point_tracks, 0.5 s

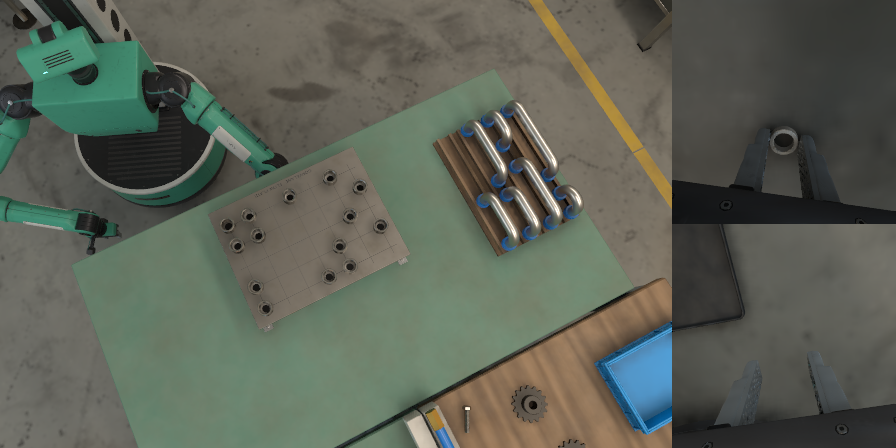R -904 48 1984, -1 23 97, -100 7 -2, 42. L -424 83 2111, 0 23 97, -100 7 -1, 26. Base. Camera 2081, -1 -24 -97
0: (97.9, 228.1, 1.867)
1: (119.4, 234.2, 1.985)
2: (103.9, 235.3, 1.983)
10: (230.7, 236.5, 1.994)
11: (231.2, 242.6, 2.110)
12: (242.0, 241.8, 2.111)
base: (0.000, 0.000, 0.000)

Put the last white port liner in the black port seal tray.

0: (97.9, 228.1, 1.867)
1: (119.4, 234.2, 1.985)
2: (103.9, 235.4, 1.983)
10: (229.5, 235.8, 1.976)
11: (231.0, 242.0, 2.093)
12: (239.9, 241.3, 2.093)
